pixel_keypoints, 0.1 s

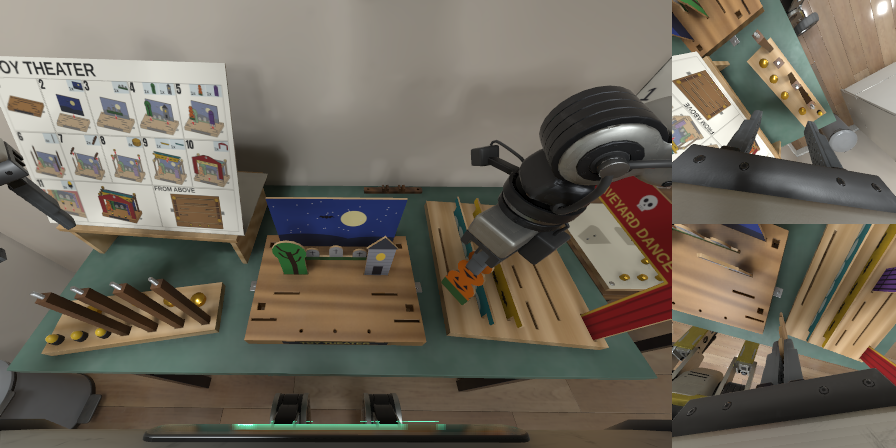R 212 59 366, 1 62 79, 87 -40 31, 3. L -374 13 301, 0 62 79, -71 56 -44, 60. Base. Head 0 52. Camera 528, 0 -61 -79

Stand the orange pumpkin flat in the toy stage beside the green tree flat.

R640472511601559508608547509 L100388499152544499232487499 B500500500
